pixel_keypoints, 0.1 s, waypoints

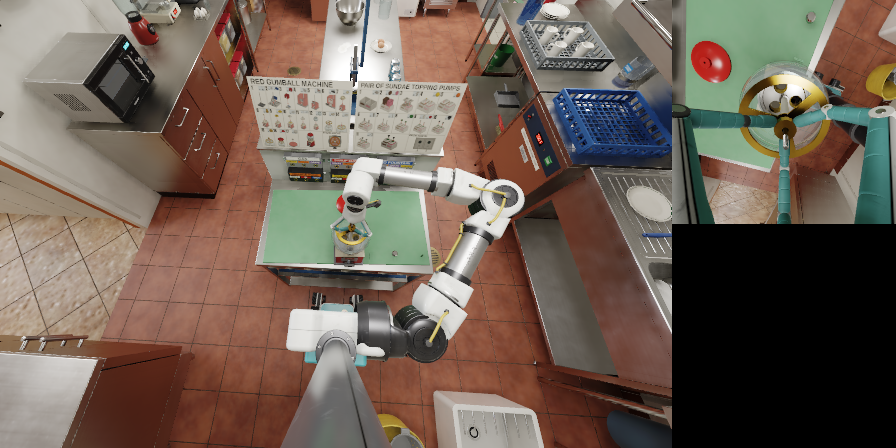R 63 23 901, 0 41 91, -22 89 -40, 25, tips 0 -17 167, 16 11 167, -17 10 168. Base. Camera 2026, 0 -40 -92

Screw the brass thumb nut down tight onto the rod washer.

R517488499519504493511509506t500502499i495500498m505499498 B500501500
